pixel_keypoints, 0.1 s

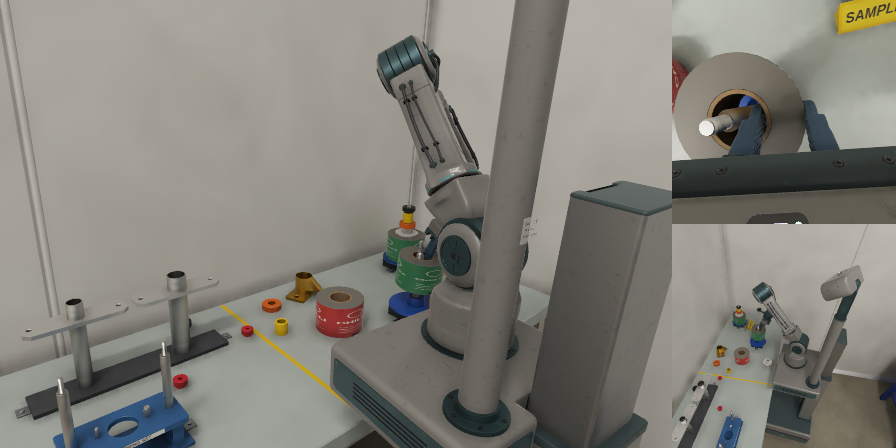R 255 85 1290, -29 75 60, 82 -13 55, 38. Base. Camera 654, 4 -94 -33

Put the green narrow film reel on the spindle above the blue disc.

R614510505589562508600558501 B500500500
